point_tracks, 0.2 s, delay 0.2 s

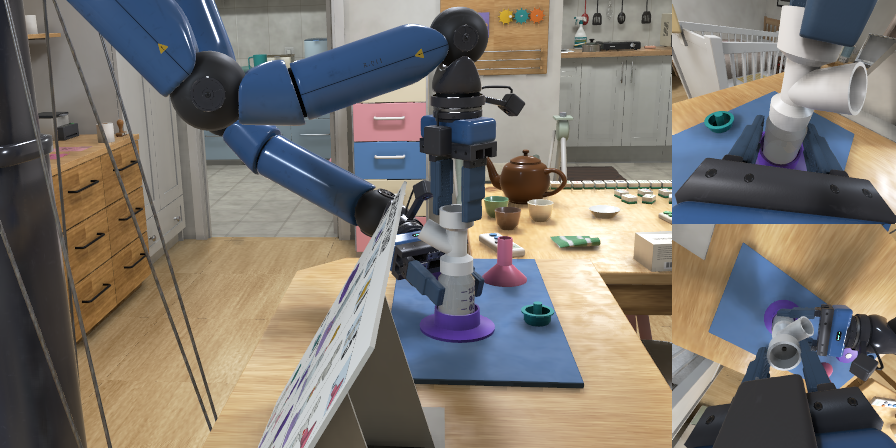R 162 -21 1038, 3 96 26, -59 -19 79, 44. L 166 89 1070, 44 48 -76, -89 15 -43, 54. Base. Camera 1255, -3 -97 -26
0: (456.6, 117.9, 1.006)
1: (473.4, 211.7, 1.012)
2: (439.3, 203.2, 1.063)
10: (410.3, 244.2, 1.161)
11: (432.6, 292.4, 1.054)
12: (477.1, 282.4, 1.086)
base: (0.000, 0.000, 0.000)

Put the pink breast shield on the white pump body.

0: (456.2, 117.7, 1.006)
1: (479.0, 212.9, 1.004)
2: (434.2, 201.9, 1.071)
10: (410.4, 244.1, 1.161)
11: (425.8, 293.8, 1.049)
12: (483.4, 281.2, 1.091)
